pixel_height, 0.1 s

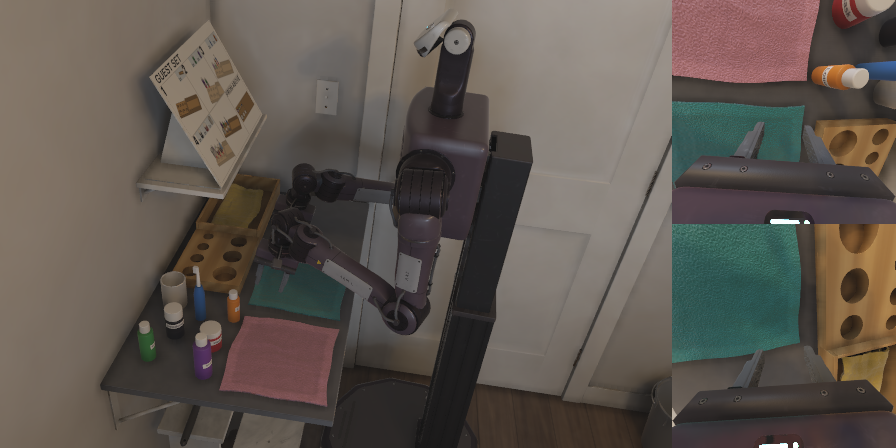R -67 1084 1476, -21 98 4, -96 -22 17, 56. L -97 1085 1262, -21 98 3, -96 -21 16, 55. Base. Camera 1160, 4 57 82, 100 -7 0

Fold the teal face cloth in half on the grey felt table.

R285235075499500498500 L268283073499500498500 B500500500
